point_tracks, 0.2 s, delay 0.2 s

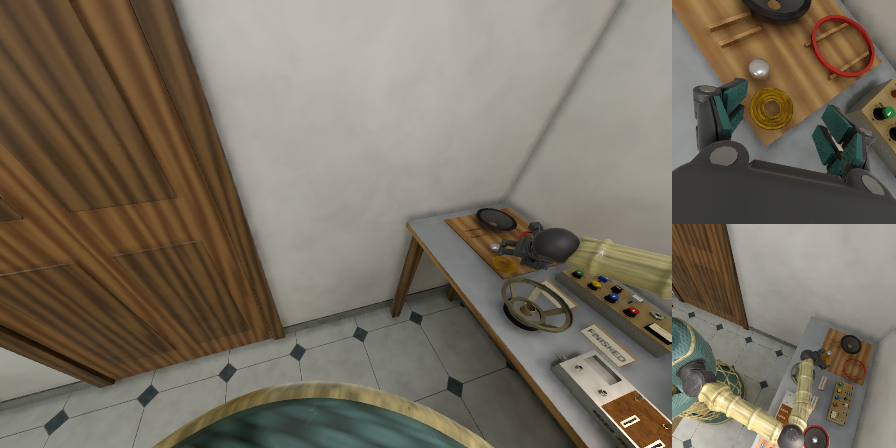R 624 106 764, 35 23 91, 84 35 -42, 93. Base. Camera 667, 0 -76 -65
0: (534.1, 249.9, 0.655)
1: (499.2, 247.7, 0.787)
2: (538.2, 261.2, 0.740)
base: (0.000, 0.000, 0.000)

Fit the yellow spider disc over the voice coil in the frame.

0: (525.7, 248.0, 0.697)
1: (493.3, 246.2, 0.829)
2: (530.0, 258.6, 0.783)
